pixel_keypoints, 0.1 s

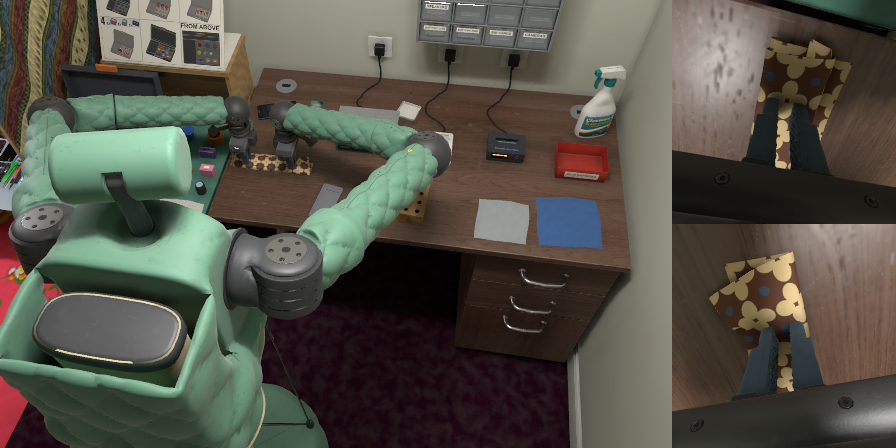R -142 -195 1979, 5 59 81, -18 80 -57, 12. L -289 -215 2004, 4 58 81, 18 -80 57, 12. Base. Camera 1673, -5 -59 -81

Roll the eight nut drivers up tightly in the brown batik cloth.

R451369500 L404361500 B500500500
